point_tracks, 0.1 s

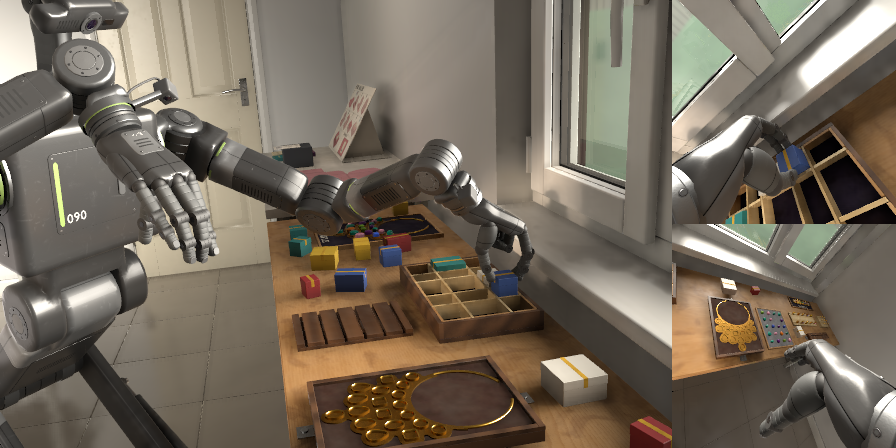R -192 20 746, 8 96 28, 79 11 -60, 96, tips 15 -12 123, 21 106 124, 4 106 125, -13 107 122, -28 104 102. L 287 83 1068, 10 95 29, -99 13 -9, 30, tips 15 -24 124, 24 -69 125, 6 -69 126, -10 -43 56, -22 -42 51. Base. Camera 466, -8 -96 -28
0: (158.1, 140.2, 0.713)
1: (144.5, 234.3, 0.781)
2: (206.3, 246.5, 0.711)
3: (0.015, -0.012, 0.123)
4: (0.021, 0.106, 0.124)
5: (0.004, 0.106, 0.125)
6: (-0.013, 0.107, 0.122)
7: (-0.028, 0.104, 0.102)
10: (501.4, 204.2, 1.033)
11: (489.2, 273.8, 1.065)
12: (517.2, 269.7, 1.070)
13: (0.015, -0.024, 0.124)
14: (0.024, -0.069, 0.125)
15: (0.006, -0.069, 0.126)
16: (-0.010, -0.043, 0.056)
17: (-0.022, -0.042, 0.051)
base: (0.000, 0.000, 0.000)

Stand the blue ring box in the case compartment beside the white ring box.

0: (158.1, 140.1, 0.713)
1: (144.5, 234.2, 0.781)
2: (206.3, 246.4, 0.712)
10: (501.5, 207.8, 1.035)
11: (493.4, 276.5, 1.068)
12: (513.1, 273.7, 1.071)
13: (0.015, -0.033, 0.122)
14: (0.023, -0.065, 0.125)
15: (0.006, -0.065, 0.124)
16: (-0.010, -0.044, 0.056)
